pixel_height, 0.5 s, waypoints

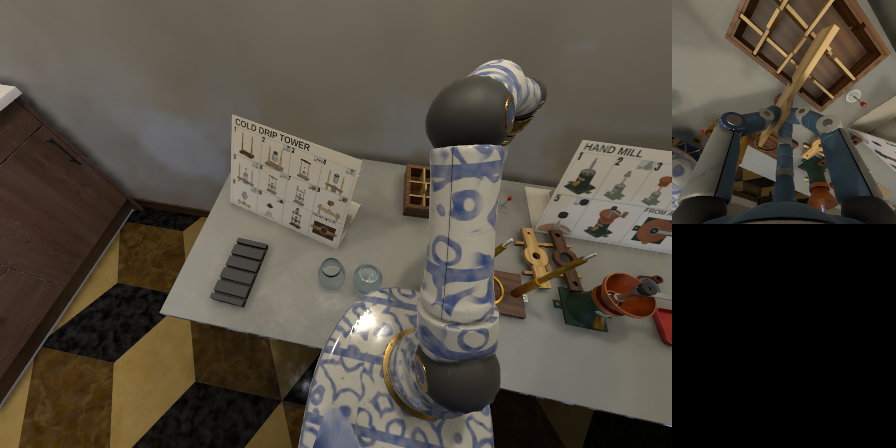R 371 602 488, -1 100 -1, 100 1 0, 1, tips 0 -12 146, 6 4 145, -5 4 145. Base. Head 12 60. Camera 812, 0 87 50, 100 0 0

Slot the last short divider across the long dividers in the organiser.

R477173160501518500522t500523486i475484478m526483477 B500500500
